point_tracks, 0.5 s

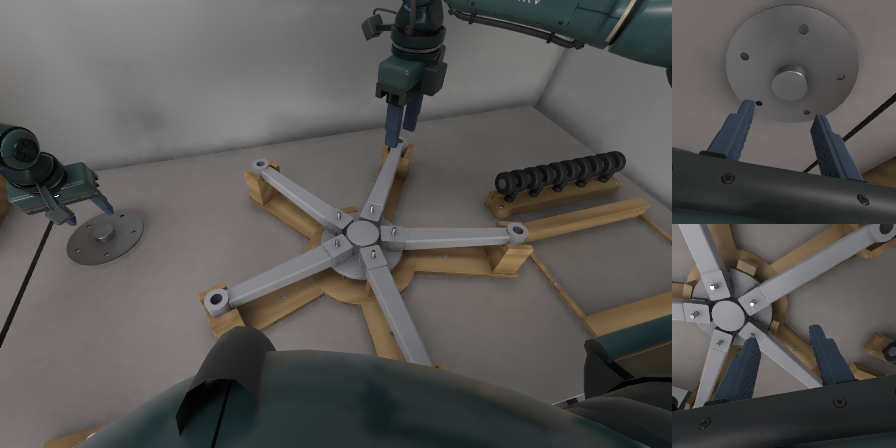R 107 -154 518, 1 66 75, 61 -60 52, 48. L -489 -21 623, -12 42 90, -90 33 -28, 56. Base. Head -15 49. Camera 527, 0 -66 -76
0: (413.4, 52.2, 0.428)
1: (389.4, 139.4, 0.501)
2: (410.2, 120.9, 0.536)
10: (45.5, 179.4, 0.515)
11: (66.3, 218.7, 0.613)
12: (109.2, 206.6, 0.634)
base: (0.000, 0.000, 0.000)
head: (-0.261, 0.857)

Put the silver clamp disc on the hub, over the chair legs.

0: (413.3, 52.1, 0.428)
1: (389.3, 139.3, 0.501)
2: (410.1, 120.9, 0.536)
10: (46.6, 181.1, 0.517)
11: (67.0, 220.6, 0.614)
12: (109.8, 208.5, 0.635)
head: (-0.258, 0.854)
